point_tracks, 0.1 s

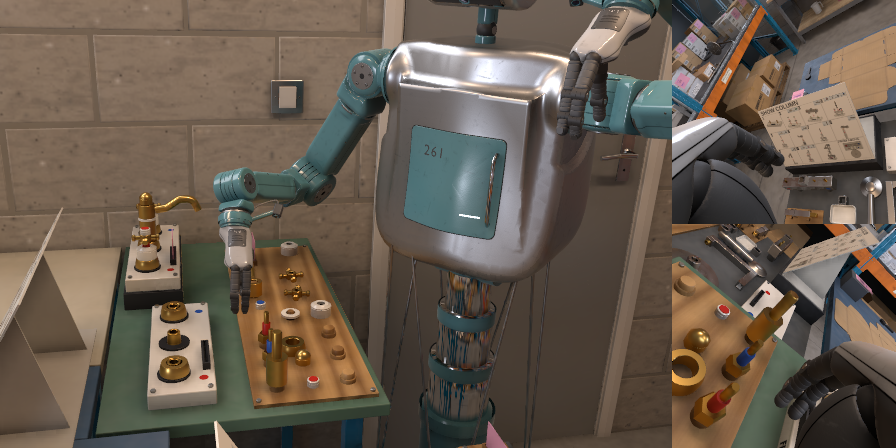R -182 144 1366, -3 94 34, 8 34 -94, 56, tips 16 11 124, 21 82 125, 4 83 126. L 311 -131 883, -3 94 34, 61 -25 75, 96, tips 15 12 123, 21 -106 124, 4 -106 125. Base. Camera 696, 3 -94 -34
0: (240.6, 239.6, 1.325)
1: (242.1, 289.0, 1.401)
2: (240.4, 306.2, 1.330)
3: (0.016, 0.011, 0.124)
4: (0.021, 0.082, 0.125)
5: (0.004, 0.083, 0.126)
10: (598.4, 18.8, 0.842)
11: (598.5, 112.0, 0.927)
12: (566.9, 125.3, 0.839)
13: (0.015, 0.012, 0.123)
14: (0.021, -0.106, 0.124)
15: (0.004, -0.106, 0.125)
base: (0.000, 0.000, 0.000)

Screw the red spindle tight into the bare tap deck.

0: (260.9, 240.3, 1.311)
1: (259.1, 290.3, 1.386)
2: (262.9, 307.6, 1.317)
10: (598.3, 19.0, 0.842)
11: (598.5, 112.2, 0.927)
12: (566.8, 125.4, 0.839)
